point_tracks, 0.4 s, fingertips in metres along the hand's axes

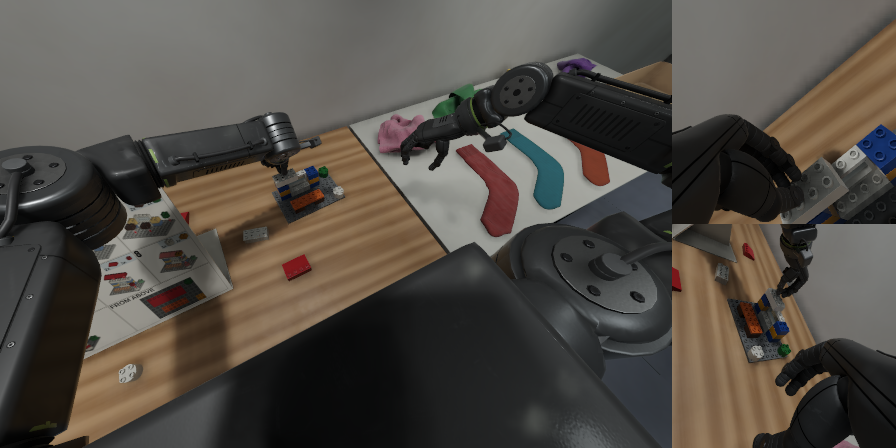R 189 -139 507, 0 51 86, -92 -34 20, 44, tips 13 11 104, 20 68 105, 5 68 105, -9 34 55, -18 32 50. L -145 -147 609, 0 51 86, 50 75 -44, 3, tips 13 -31 104, 20 -46 105, 5 -46 105, -8 -34 56, -18 -33 50. Base. Camera 560, 0 -50 -86
0: (440.1, 111.9, 0.404)
1: (432.9, 165.5, 0.501)
2: (404.7, 157.5, 0.514)
3 thumb: (0.013, 0.011, 0.104)
4 index: (0.020, 0.068, 0.105)
5 middle: (0.005, 0.068, 0.105)
6 ring: (-0.009, 0.034, 0.055)
7 little: (-0.018, 0.032, 0.050)
10: (270.9, 131.2, 0.506)
11: (283.3, 171.8, 0.604)
12: (280.0, 166.5, 0.614)
13 thumb: (0.013, -0.031, 0.104)
14 index: (0.020, -0.046, 0.105)
15 middle: (0.005, -0.046, 0.105)
16 ring: (-0.008, -0.034, 0.056)
17 little: (-0.018, -0.033, 0.050)
base: (0.000, 0.000, 0.000)

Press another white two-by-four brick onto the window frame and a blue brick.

0: (440.1, 112.0, 0.404)
1: (432.9, 165.5, 0.501)
2: (404.8, 157.5, 0.514)
3 thumb: (0.013, 0.010, 0.104)
4 index: (0.020, 0.069, 0.105)
7 little: (-0.018, 0.032, 0.049)
10: (272.2, 134.0, 0.511)
11: (284.4, 173.9, 0.610)
12: (280.9, 168.4, 0.620)
13 thumb: (0.013, -0.031, 0.105)
14 index: (0.020, -0.047, 0.105)
15 middle: (0.005, -0.048, 0.105)
